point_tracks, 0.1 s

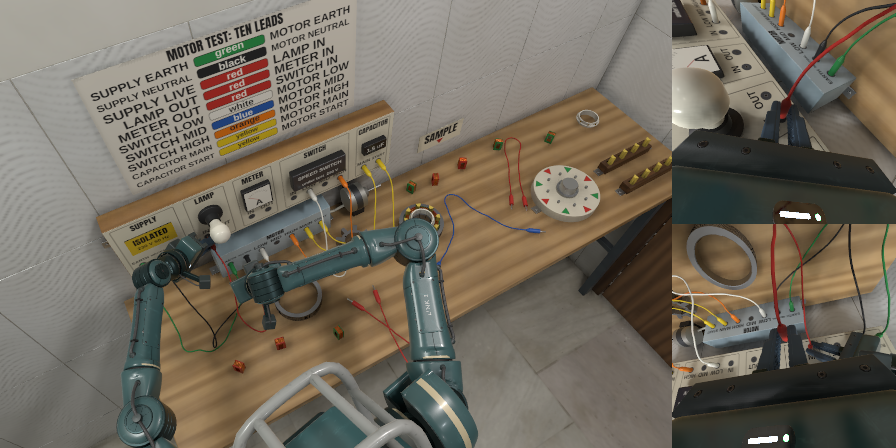R -191 127 1215, -27 5 96, -87 42 -26, 12. L -311 49 1297, 36 -29 88, -55 70 46, 12. Base. Camera 1288, -1 -56 -83
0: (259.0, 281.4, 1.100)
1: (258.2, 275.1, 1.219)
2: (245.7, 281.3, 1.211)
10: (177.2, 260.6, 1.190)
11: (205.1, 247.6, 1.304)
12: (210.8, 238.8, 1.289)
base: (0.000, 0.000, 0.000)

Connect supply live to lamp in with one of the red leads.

0: (258.9, 281.3, 1.100)
1: (255.9, 276.2, 1.218)
2: (247.9, 280.1, 1.213)
10: (176.2, 258.3, 1.194)
11: (204.9, 243.7, 1.305)
12: (208.5, 238.2, 1.296)
